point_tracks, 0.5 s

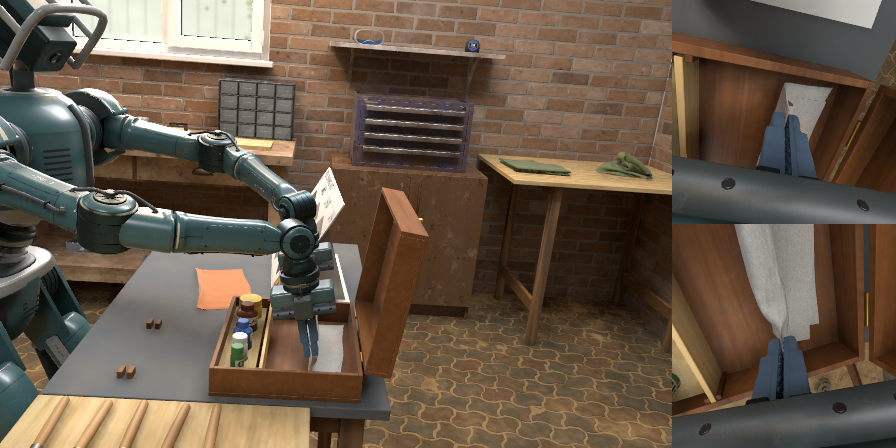R -45 224 1116, 12 95 28, 99 -13 0, 3. L -50 165 1318, 13 95 28, 99 -13 -1, 2. Base. Camera 1404, 7 -96 -28
0: (300.6, 285.8, 1.083)
1: (303.6, 348.1, 1.116)
2: (316.1, 346.5, 1.116)
10: (303.3, 247.4, 1.284)
11: (316.8, 299.7, 1.317)
12: (306.4, 301.1, 1.318)
base: (0.000, 0.000, 0.000)

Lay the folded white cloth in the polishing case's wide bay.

0: (286.8, 303.6, 1.092)
1: (277.9, 364.2, 1.124)
2: (289.0, 364.7, 1.125)
10: (291.6, 262.6, 1.292)
11: (294.0, 315.6, 1.326)
12: (284.6, 315.1, 1.325)
